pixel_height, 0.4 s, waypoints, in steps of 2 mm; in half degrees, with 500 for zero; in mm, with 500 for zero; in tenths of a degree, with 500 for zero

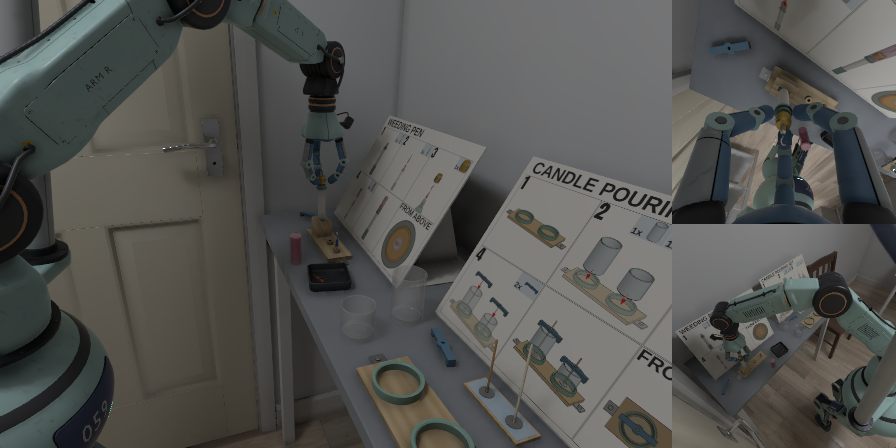R -29 260 925, 0 100 0, 32 0 -95, 26, tips 0 -22 146, 19 9 146, -17 11 146. Base. Camera 1230, 1 38 93, 100 -1 0

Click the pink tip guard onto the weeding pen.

R321174488500500500508t500496501i503504501m495502501 B500500500
